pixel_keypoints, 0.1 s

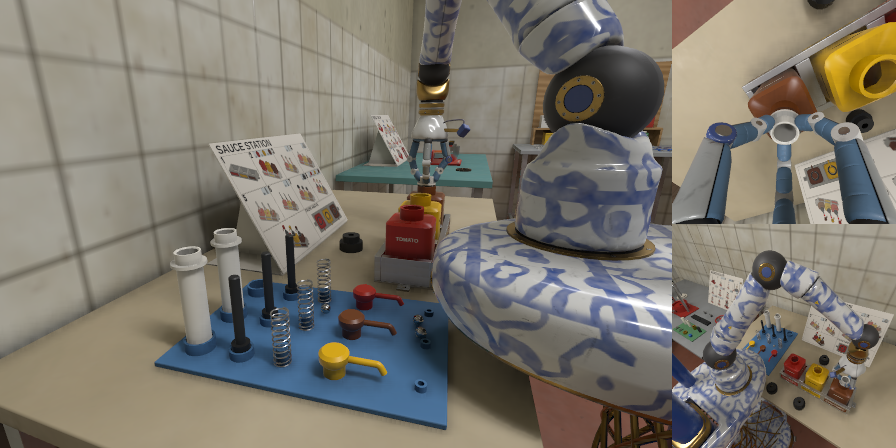R 231 -120 916, 1 96 29, -98 7 -19, 27, tips 0 -21 146, 19 11 146, -19 11 146. Base. Camera 314, -2 -96 -29

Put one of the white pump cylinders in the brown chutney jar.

R593358501595430500584432503t500509496i487493494m513493494
